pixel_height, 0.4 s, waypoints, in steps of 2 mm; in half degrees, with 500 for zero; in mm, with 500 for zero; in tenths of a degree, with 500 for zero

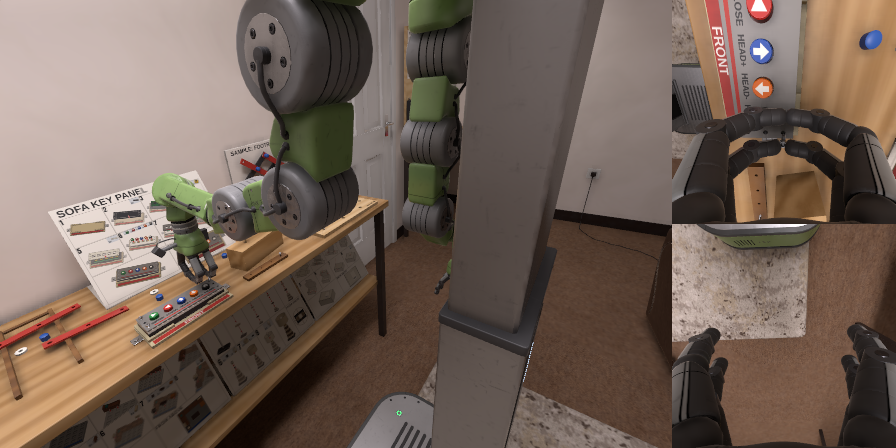R 371 720 854, 1 100 0, -77 0 63, 126, tips 18 -74 147, 18 74 147, -18 74 147, -18 -74 147. L -415 458 689, -2 100 -2, -78 0 63, 0, tips 18 8 130, 18 -5 130, -18 -10 132, -18 9 132. Base. Camera 1330, -4 43 90, 100 9 0

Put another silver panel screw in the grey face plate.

R458294305500500500500i500500500m500500500r500500500 L201279435500500500500t500498499i500502498m500506497r500494497 B500500500
